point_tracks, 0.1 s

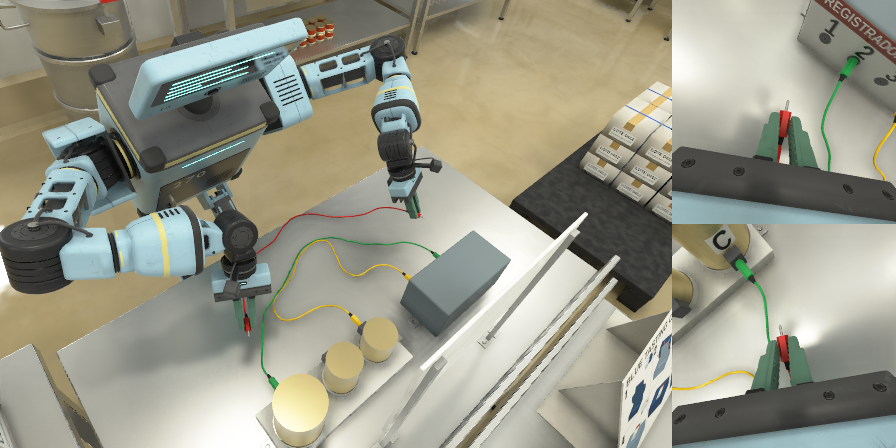R -187 205 892, 2 92 40, -96 13 -23, 13. L 212 -33 1148, 34 75 57, -43 66 -62, 13. Base. Camera 1767, 9 -65 -76
0: (239.4, 270.7, 0.845)
1: (253.8, 319.3, 0.896)
2: (238.1, 322.1, 0.888)
10: (402.8, 174.3, 1.080)
11: (411.8, 214.5, 1.138)
12: (415.6, 206.8, 1.158)
base: (0.000, 0.000, 0.000)

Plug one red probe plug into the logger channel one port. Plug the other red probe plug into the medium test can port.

0: (259.7, 269.7, 0.851)
1: (274.5, 316.7, 0.904)
2: (265.3, 319.9, 0.898)
10: (413.8, 178.5, 1.073)
11: (421.5, 218.7, 1.131)
12: (424.7, 214.3, 1.143)
